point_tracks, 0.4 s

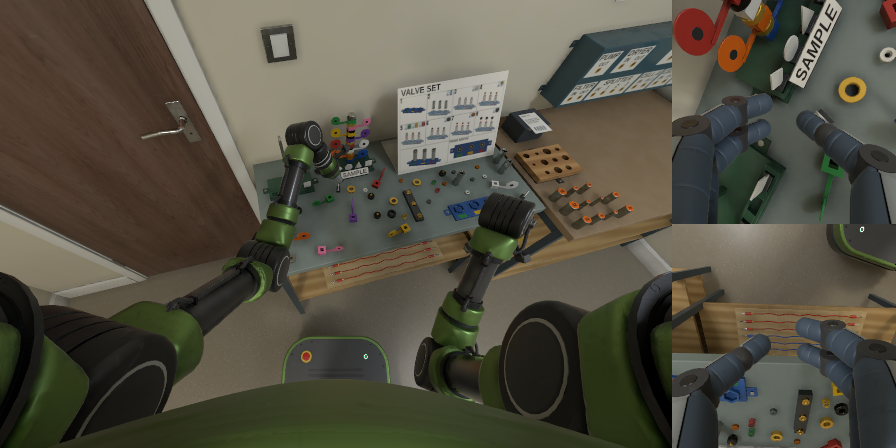R 391 71 692, 0 50 87, -93 33 -18, 20, tips 0 -19 145, 12 18 147, -12 18 147. L -6 -189 881, 17 -9 98, 55 83 -2, 19, tips 0 19 145, 12 -17 146, -12 -17 146. Base. Head 0 60. Camera 1551, 0 -50 -87
0: (503.5, 227.7, 0.588)
1: (484.3, 246.3, 0.696)
2: (472.2, 251.4, 0.689)
3: (0.000, -0.019, 0.145)
4: (0.012, 0.018, 0.147)
5: (-0.012, 0.018, 0.147)
10: (326.1, 163.7, 0.763)
11: (336.3, 173.2, 0.881)
12: (330.0, 163.9, 0.881)
13: (0.000, 0.019, 0.145)
14: (0.012, -0.017, 0.146)
15: (-0.012, -0.017, 0.146)
base: (0.000, 0.000, 0.000)
head: (-0.001, 1.047)

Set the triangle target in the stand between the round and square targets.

0: (503.4, 227.7, 0.589)
1: (484.3, 246.3, 0.696)
2: (472.2, 251.4, 0.689)
3: (0.000, -0.019, 0.146)
10: (335.9, 147.7, 0.764)
11: (342.5, 171.8, 0.873)
12: (331.6, 169.5, 0.878)
